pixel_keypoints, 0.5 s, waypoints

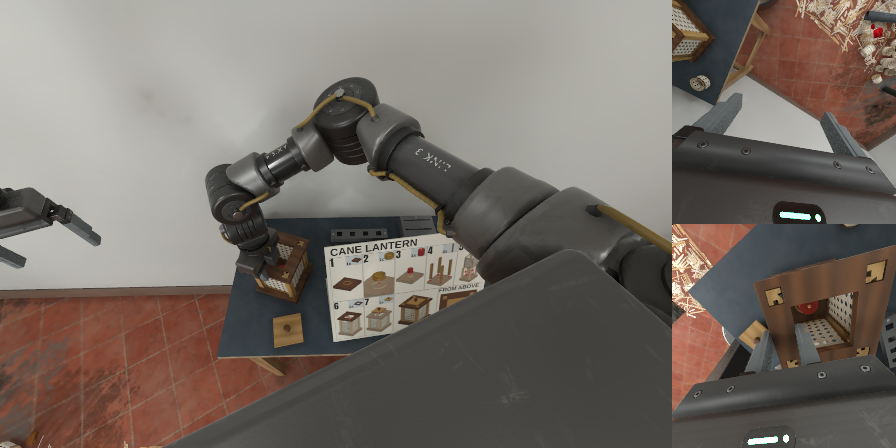R -178 119 673, 0 59 81, 32 -77 56, 31. L -508 46 467, 0 59 81, -92 31 -22, 110. Base. Camera 776, 0 -59 -81

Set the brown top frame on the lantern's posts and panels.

R421533506430573518434563492 L150473500 B500500500
